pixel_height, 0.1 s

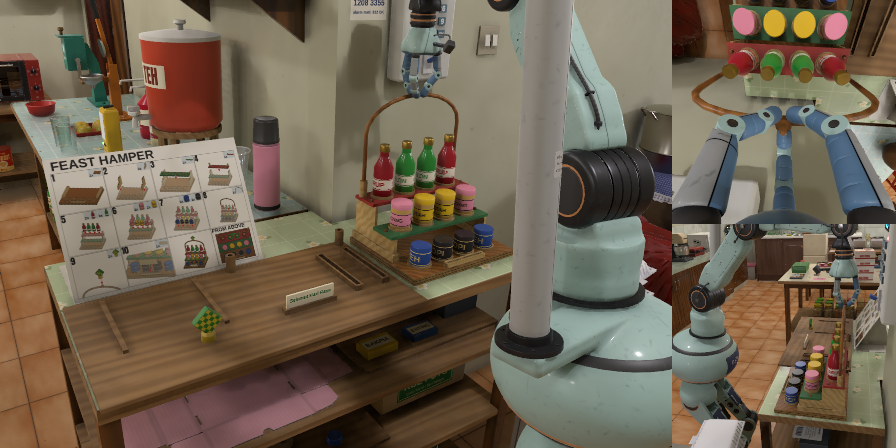R 205 253 1398, 2 100 4, -100 3 -9, 13, tips 0 -11 147, 9 6 147, -18 11 147. Base. Camera 634, 1 40 92, 100 -3 0

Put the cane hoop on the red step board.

R417092377500501501487t500503498i496499498m506496497 B500500500
